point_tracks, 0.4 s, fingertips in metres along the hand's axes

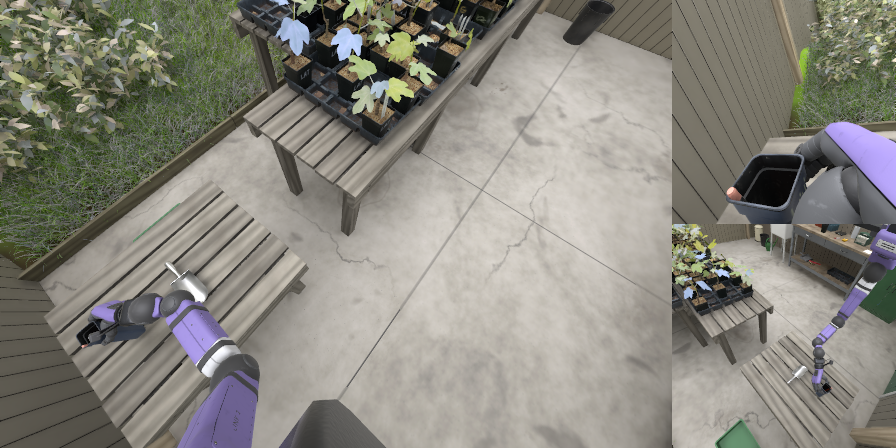R -687 317 653, -52 80 30, -77 -59 24, 44, tips 17 15 122, 21 75 123, 4 75 123, -13 74 120, -27 88 105. Base. Camera 759, 0 -36 -93
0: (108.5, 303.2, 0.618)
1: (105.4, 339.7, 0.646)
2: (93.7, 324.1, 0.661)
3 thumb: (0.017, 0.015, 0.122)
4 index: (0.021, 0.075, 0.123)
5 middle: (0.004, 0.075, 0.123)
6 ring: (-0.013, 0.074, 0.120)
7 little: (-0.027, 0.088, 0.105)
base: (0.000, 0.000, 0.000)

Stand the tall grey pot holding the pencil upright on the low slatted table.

0: (109.3, 303.2, 0.619)
1: (104.8, 337.8, 0.649)
2: (95.8, 325.7, 0.661)
3 thumb: (0.016, 0.027, 0.120)
4 index: (0.021, 0.066, 0.122)
5 middle: (0.004, 0.072, 0.122)
6 ring: (-0.012, 0.071, 0.120)
